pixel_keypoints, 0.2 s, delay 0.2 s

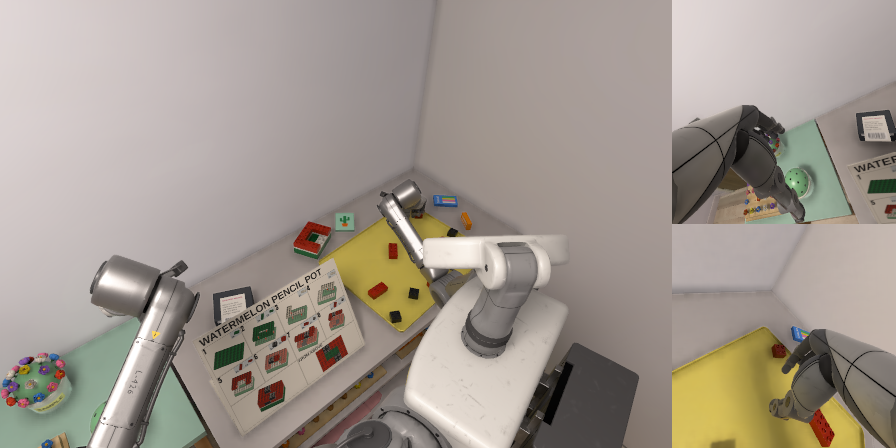R 278 -18 1532, 2 73 68, 53 -59 62, 28, tips 14 20 134, 16 81 136, 7 47 80, -11 44 71. L -383 187 797, 1 73 68, 79 41 -46, 104, tips 9 10 133, 25 -112 135, 6 -113 135, -11 -113 131. Base. Camera 1913, -1 -73 -68

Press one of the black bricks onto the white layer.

R604455502596499500602486504t500501499i500499500m500500500r500500499 L281582500 B500500500
